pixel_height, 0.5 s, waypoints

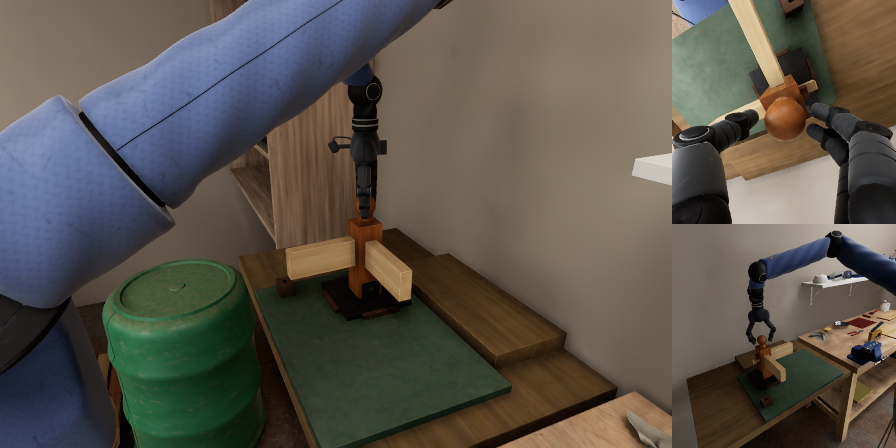R 64 346 984, 1 100 -1, 10 1 99, 66, tips 0 -45 177, 15 44 178, -15 43 178. Base. Camera 606, -1 38 93, 100 2 0

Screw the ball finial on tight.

R364201264500499500504t500498500i500502500m500502500 B500500500
